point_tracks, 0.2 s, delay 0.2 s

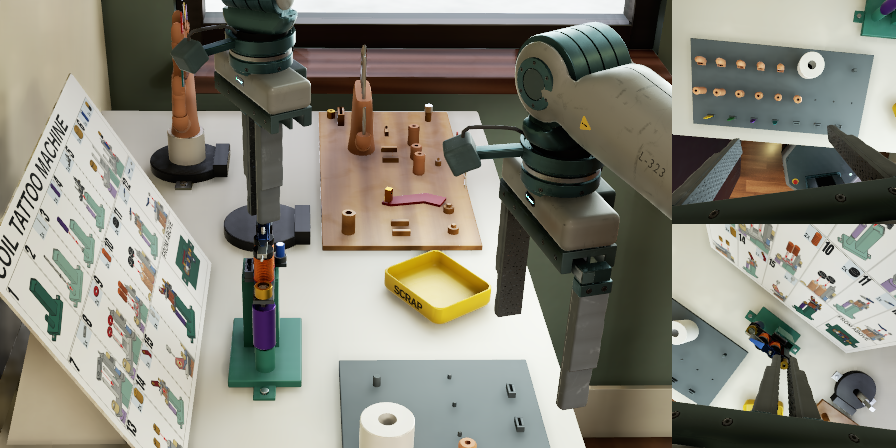R -78 -19 1210, -2 86 50, -51 -44 74, 11. L 180 108 993, -1 86 50, -26 -49 83, 128. Base. Camera 767, 1 -86 -50
0: (260.7, 103.7, 1.149)
1: (269.4, 211.8, 1.198)
2: (256.1, 199.4, 1.222)
10: (552.4, 227.8, 0.932)
11: (505.8, 298.9, 1.054)
12: (574.1, 396.1, 0.931)
base: (0.000, 0.000, 0.000)

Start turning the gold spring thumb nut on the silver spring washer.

0: (261.0, 101.4, 1.148)
1: (268.6, 208.6, 1.200)
2: (257.7, 198.4, 1.218)
10: (553.0, 227.2, 0.932)
11: (506.3, 298.4, 1.054)
12: (574.6, 395.6, 0.931)
